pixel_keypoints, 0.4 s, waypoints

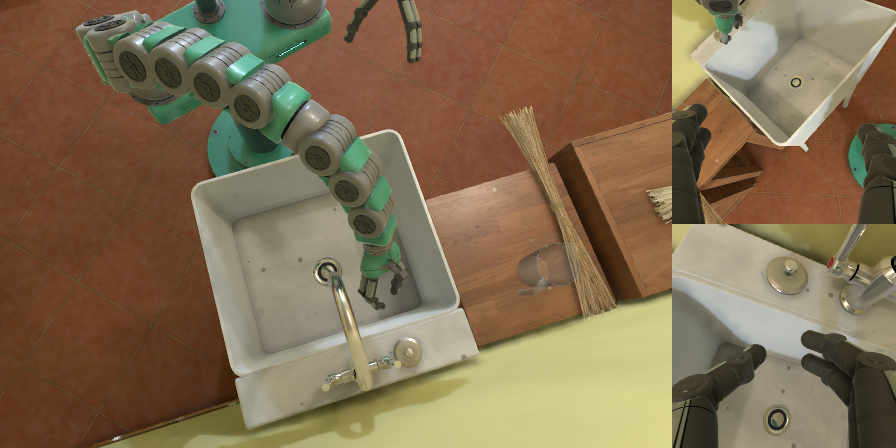R 111 158 952, 18 77 62, -80 48 -37, 30, tips 0 -24 146, 12 23 147, -12 23 147. L 90 -358 855, -15 81 56, -82 -42 39, 126, tips 0 75 145, 12 -74 147, -12 -74 147. Camera 1893, 0 -23 -97

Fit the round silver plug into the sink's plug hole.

R573610488585667472568679476t500500500i500500500m500500500 L557136500514218500576246500
